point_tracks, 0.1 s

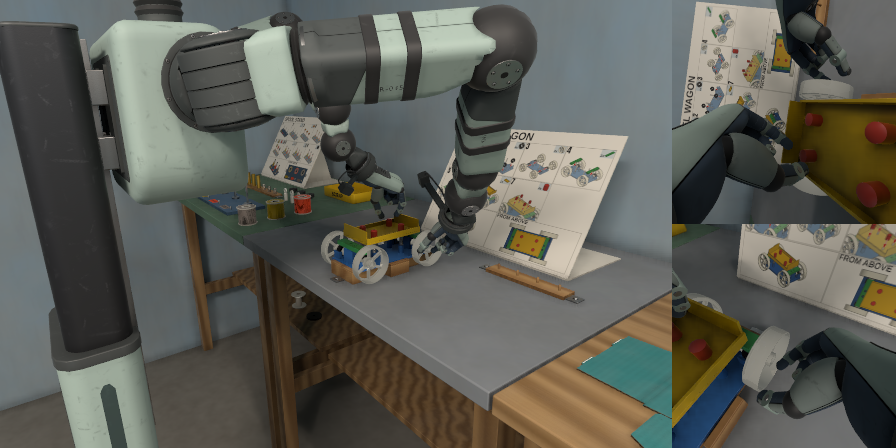R 192 52 935, -54 60 59, 76 6 65, 18, tips 12 19 105, 13 61 105, 5 37 62, -9 34 55. L 116 -23 990, 8 79 61, -99 12 -2, 10, tips 13 -23 104, 13 -56 105, 5 -37 62, -9 -34 55. Base. Camera 374, -4 -96 -28
0: (469.6, 212.3, 0.865)
1: (422.1, 247.8, 0.923)
2: (433.5, 248.1, 0.947)
3: (0.012, 0.019, 0.105)
4: (0.013, 0.061, 0.105)
5: (0.005, 0.037, 0.062)
6: (-0.009, 0.034, 0.055)
10: (387.4, 164.8, 0.916)
11: (381.2, 213.1, 0.989)
12: (395.0, 211.5, 0.990)
13: (0.013, -0.023, 0.104)
14: (0.013, -0.056, 0.105)
15: (0.005, -0.037, 0.062)
16: (-0.009, -0.034, 0.055)
base: (0.000, 0.000, 0.000)

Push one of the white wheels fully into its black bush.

0: (467.2, 211.7, 0.868)
1: (420.3, 247.3, 0.926)
2: (431.7, 247.7, 0.950)
3: (0.012, 0.018, 0.105)
4: (0.012, 0.060, 0.105)
6: (-0.008, 0.034, 0.055)
14: (0.012, -0.056, 0.105)
15: (0.005, -0.036, 0.061)
